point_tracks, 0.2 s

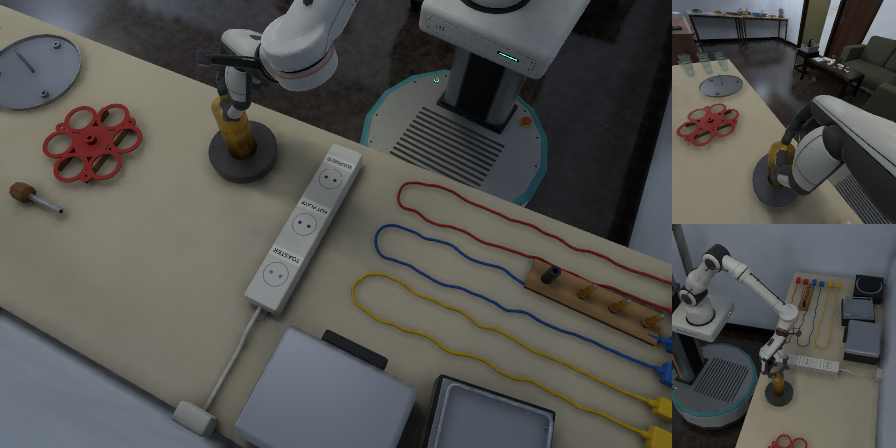R -202 -222 874, -42 48 77, -22 -88 43, 5, tips 25 47 154, 26 83 156, 9 64 89, -15 61 79, -31 60 72. Camera 859, -4 -42 -90
0: (241.6, 51.4, 0.781)
1: (224.6, 106.3, 0.868)
2: (223.0, 95.7, 0.879)
3: (0.025, 0.047, 0.154)
4: (0.026, 0.083, 0.156)
5: (0.009, 0.064, 0.089)
6: (-0.015, 0.061, 0.079)
7: (-0.031, 0.060, 0.072)

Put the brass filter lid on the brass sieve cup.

0: (241.1, 37.3, 0.756)
1: (223.8, 96.7, 0.842)
2: (221.8, 83.3, 0.855)
3: (0.025, 0.042, 0.154)
4: (0.025, 0.090, 0.156)
5: (0.009, 0.062, 0.095)
6: (-0.014, 0.058, 0.083)
7: (-0.030, 0.058, 0.077)
